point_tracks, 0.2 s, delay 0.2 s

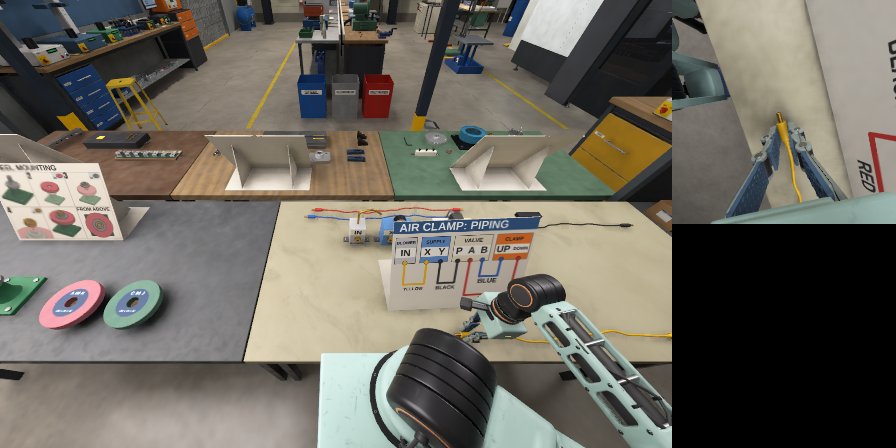R 390 323 659, -3 66 75, 0 -75 66, 14. Base. Head 0 49. Camera 729, 0 -66 -75
0: (489.9, 318.7, 0.569)
1: (469.7, 339.0, 0.648)
2: (465.1, 326.4, 0.671)
base: (0.000, 0.000, 0.000)
head: (0.000, 0.851)

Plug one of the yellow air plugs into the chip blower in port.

0: (492.9, 316.7, 0.560)
1: (470.9, 335.5, 0.642)
2: (468.2, 328.2, 0.655)
head: (-0.001, 0.851)
